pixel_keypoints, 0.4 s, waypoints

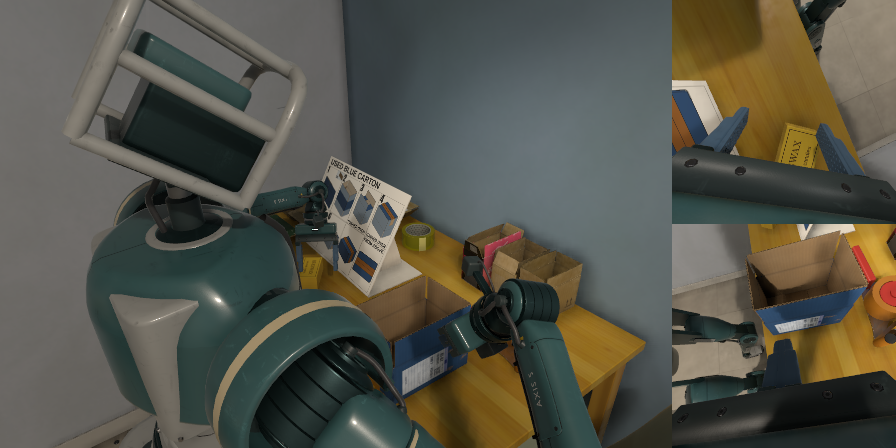R 190 195 754, -27 44 86, 85 -30 42, 0. L -50 119 1237, 5 100 8, -99 4 11, 86. Base. Camera 756, -7 -88 -46

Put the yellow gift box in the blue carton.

R650643500 L470493531454556532490555531 B500500500
